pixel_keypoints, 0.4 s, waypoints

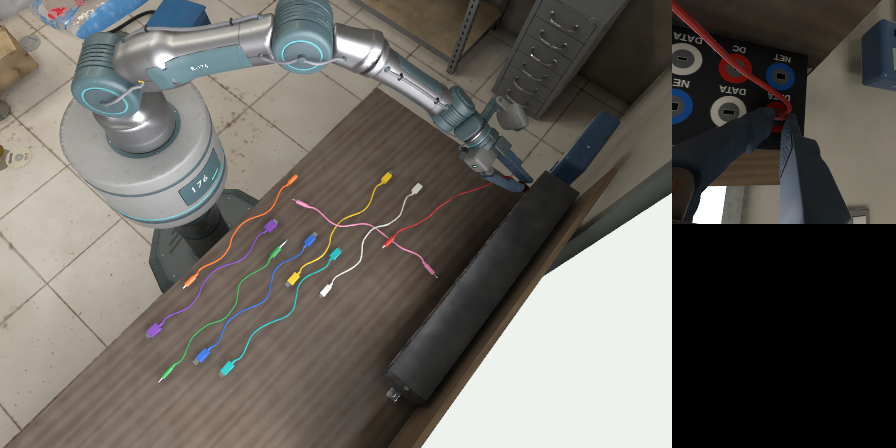R 438 -101 1076, 75 60 28, 59 -80 15, 13. Base. Camera 1067, 1 -38 -92

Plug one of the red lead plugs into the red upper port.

R654390505688443496692434495 B500500500
